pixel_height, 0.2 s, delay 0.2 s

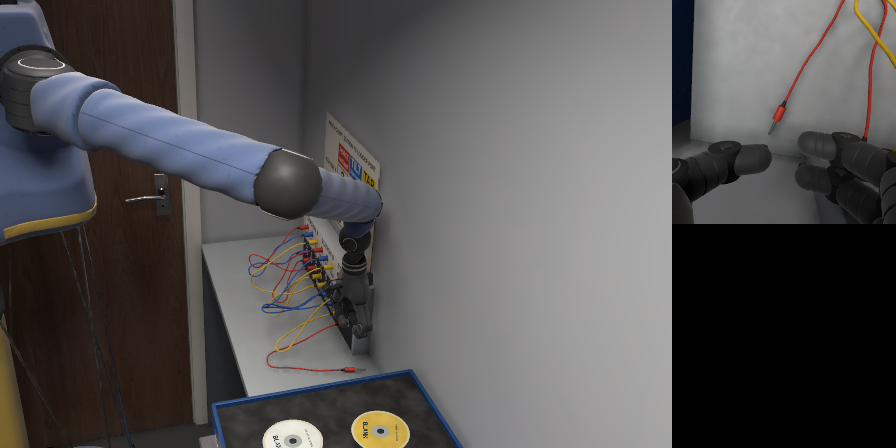R 99 1012 1421, 5 100 2, -43 0 90, 20, tips 0 -22 159, 15 20 160, -15 20 160. Base. Camera 1144, 3 45 89, 100 -6 0

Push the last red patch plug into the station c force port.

R351348073500499498501t500500499i500500500m500501500 B500500500
